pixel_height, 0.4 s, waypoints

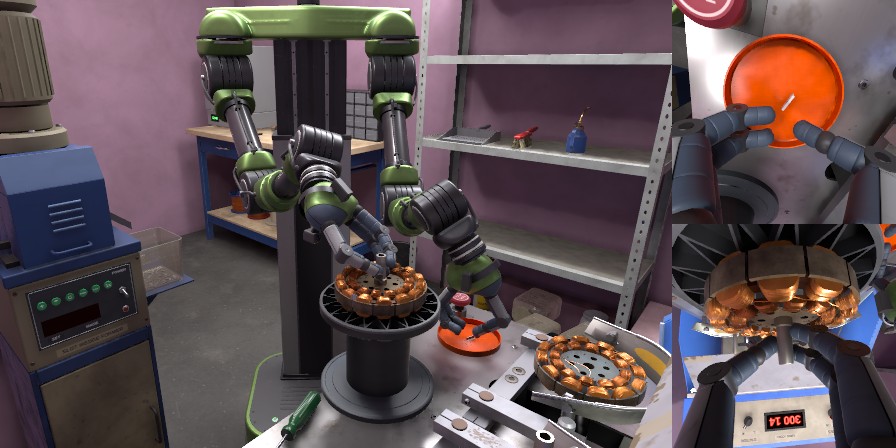R 62 278 619, 62 61 -49, 62 0 79, 7, tips 0 -13 145, 12 14 147, -12 9 146. L 233 459 724, 0 100 0, 83 0 -56, 16, tips 0 17 129, 12 -16 131, -12 -16 130. Camera 480, 0 33 94, 100 0 0

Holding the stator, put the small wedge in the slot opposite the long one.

R379264203500501500493t500506498i500492497m500497499 L466332022500511500501t500500500i500500501m500501500
